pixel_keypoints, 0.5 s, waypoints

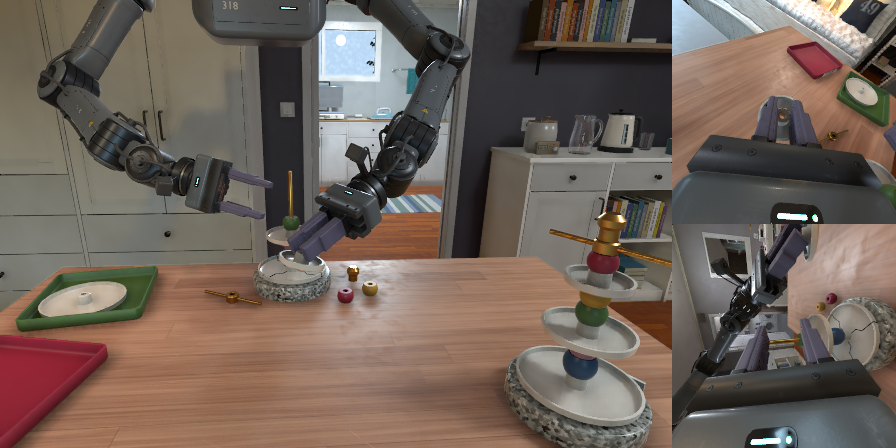R -132 -43 713, 95 29 -8, -28 96 10, 45. L -48 33 600, -69 58 -43, -67 -29 69, 21. Base. Camera 1186, 1 -95 -30

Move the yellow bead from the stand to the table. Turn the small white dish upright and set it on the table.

R384400559444441590422472534 L507507497455589512467601522 B500500500
